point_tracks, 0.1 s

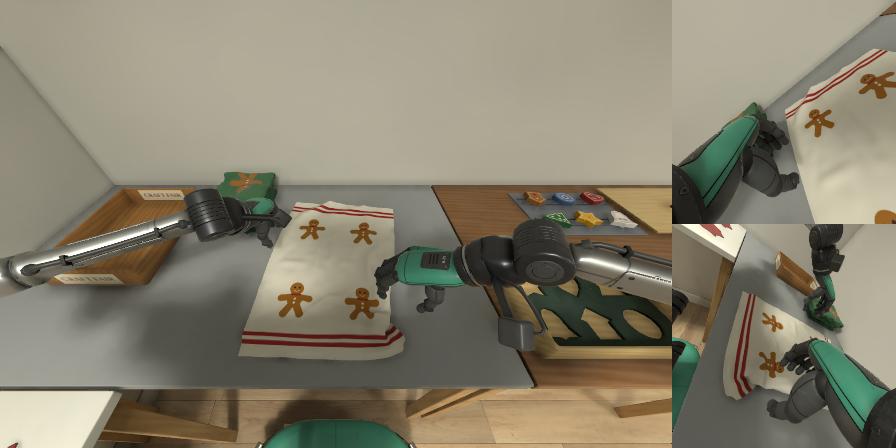R 124 139 416, -6 69 72, -91 -34 25, 55, tips 15 12 124, 21 82 125, 4 82 125, -13 83 122, -28 84 110. L -155 22 550, 5 60 80, -8 80 -60, 45, tips 14 -17 125, 21 -77 125, 4 -77 125, -13 -77 122, -28 -79 109. Base. Head 0 36. Camera 481, 0 -71 -70
0: (424.1, 261.5, 0.330)
1: (422.1, 306.8, 0.407)
2: (382.5, 289.6, 0.426)
3: (0.015, 0.012, 0.124)
4: (0.021, 0.082, 0.125)
5: (0.004, 0.082, 0.125)
6: (-0.013, 0.083, 0.122)
7: (-0.028, 0.084, 0.110)
10: (255.5, 198.2, 0.455)
11: (268.4, 243.2, 0.531)
12: (275.0, 221.5, 0.570)
13: (0.014, -0.017, 0.125)
14: (0.021, -0.077, 0.125)
15: (0.004, -0.077, 0.125)
16: (-0.013, -0.077, 0.122)
17: (-0.028, -0.079, 0.109)
base: (0.000, 0.000, 0.000)
head: (-0.001, 0.630)

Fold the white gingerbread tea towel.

0: (424.0, 261.6, 0.330)
1: (422.1, 307.0, 0.407)
2: (382.4, 289.7, 0.426)
7: (-0.028, 0.084, 0.109)
10: (259.4, 204.5, 0.460)
11: (268.5, 251.8, 0.526)
12: (275.8, 230.9, 0.570)
13: (0.015, -0.016, 0.125)
